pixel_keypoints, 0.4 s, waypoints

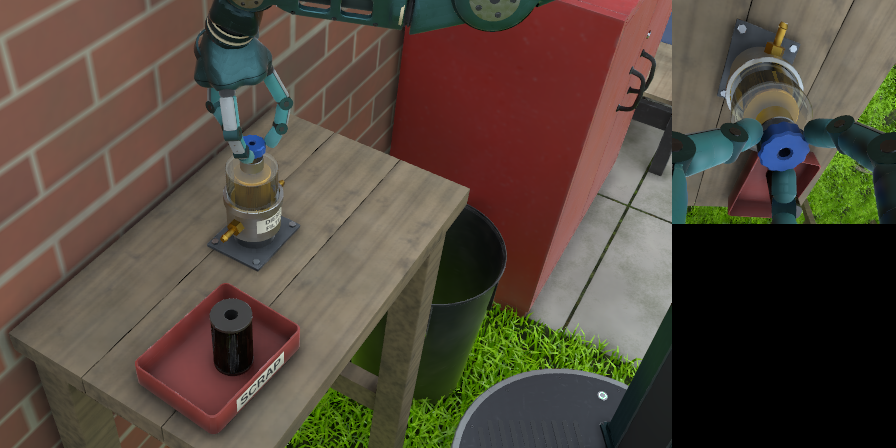R -111 -108 1080, 15 82 56, 75 27 -60, 34, tips 0 -26 153, 22 13 152, -22 13 153. Camera 1676, 5 -72 -70

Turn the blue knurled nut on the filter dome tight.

R419245510419369500414384502t500526487i470484481m532481478
